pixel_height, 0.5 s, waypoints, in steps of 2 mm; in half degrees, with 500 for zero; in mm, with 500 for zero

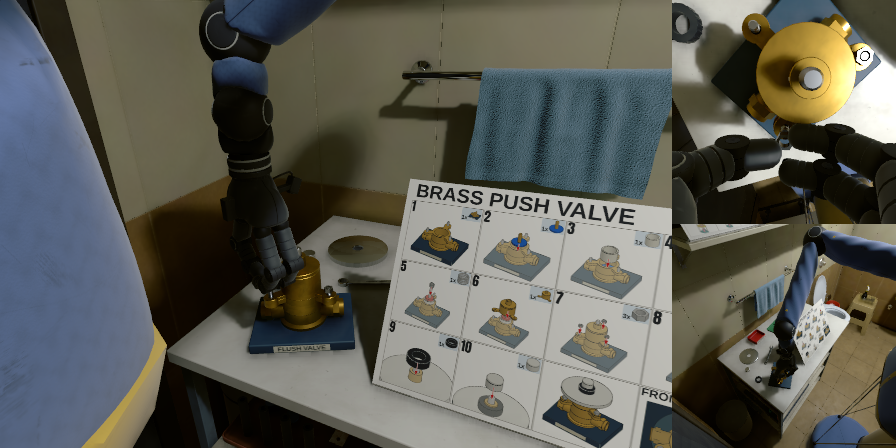R -127 364 586, 0 100 0, 67 0 -75, 1, tips 0 -13 160, 15 12 161, -15 7 159. Camera 1276, -2 42 91, 100 4 0

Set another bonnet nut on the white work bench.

R224286453500500500499t500503499i500495497m500500500
